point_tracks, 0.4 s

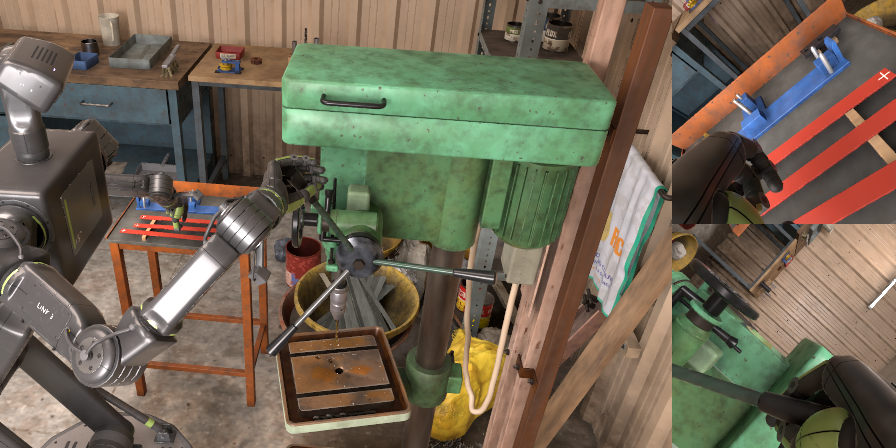R -27 -69 1095, 84 -25 49, -55 -35 76, 0, tips 16 56 118, 24 58 125, 5 39 120, -12 45 119, -27 50 109. L -485 5 1975, -5 84 54, -7 54 -84, 15, tips 17 -26 106, 17 -68 108, 7 -43 74, -10 -40 66, -21 -39 60. Base. Camera 1864, 4 -84 -54
0: (257.9, 199.2, 1.036)
1: (322.6, 185.3, 1.087)
2: (316.6, 181.8, 1.103)
3: (0.016, 0.056, 0.118)
4: (0.024, 0.058, 0.125)
5: (0.005, 0.039, 0.120)
6: (-0.012, 0.045, 0.119)
7: (-0.027, 0.050, 0.109)
10: (177.5, 191.7, 1.911)
11: (179.3, 227.7, 1.961)
12: (182.4, 221.8, 1.990)
13: (0.017, -0.026, 0.106)
14: (0.017, -0.068, 0.108)
15: (0.007, -0.043, 0.074)
16: (-0.010, -0.040, 0.066)
17: (-0.021, -0.039, 0.060)
base: (0.000, 0.000, 0.000)

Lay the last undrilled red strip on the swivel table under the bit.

0: (258.2, 202.6, 1.032)
1: (323.1, 188.4, 1.083)
2: (316.9, 184.9, 1.098)
3: (0.020, 0.075, 0.107)
4: (0.020, 0.040, 0.118)
5: (0.005, 0.037, 0.119)
6: (-0.011, 0.043, 0.119)
7: (-0.028, 0.050, 0.109)
10: (177.5, 191.6, 1.910)
11: (179.3, 227.7, 1.960)
12: (182.3, 221.8, 1.989)
13: (0.017, -0.025, 0.106)
